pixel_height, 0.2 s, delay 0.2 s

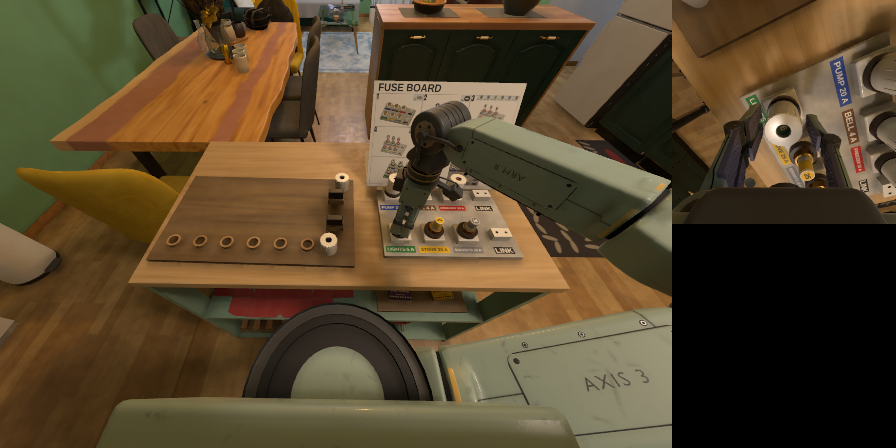R 171 450 347, 0 100 0, 41 0 91, 56. Base. Head 1 53. Camera 537, 0 80 60, 100 0 0

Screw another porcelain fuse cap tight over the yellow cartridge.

R404203135500495500500 B500500500
